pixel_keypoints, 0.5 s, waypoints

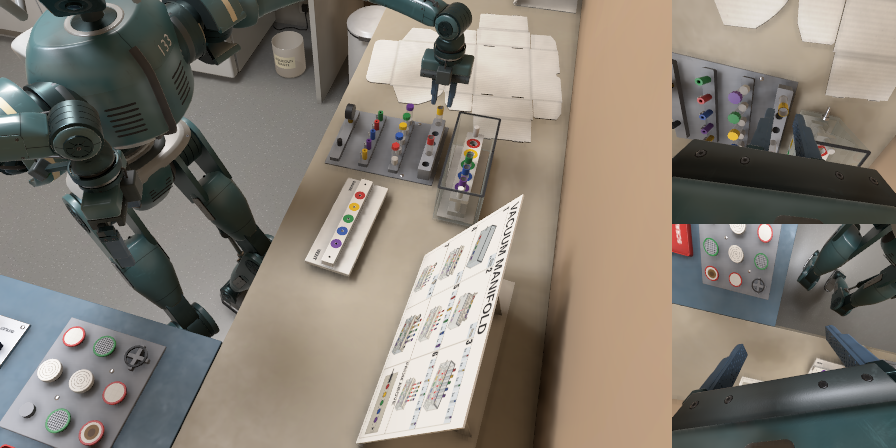R -328 8 876, 3 62 79, -15 -78 61, 110. L 255 -298 1324, 4 61 79, 95 23 -22, 27. Base. Camera 992, -4 -61 -79

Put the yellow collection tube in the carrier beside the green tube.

R266429500 L608267520612331519593326519 B500500500
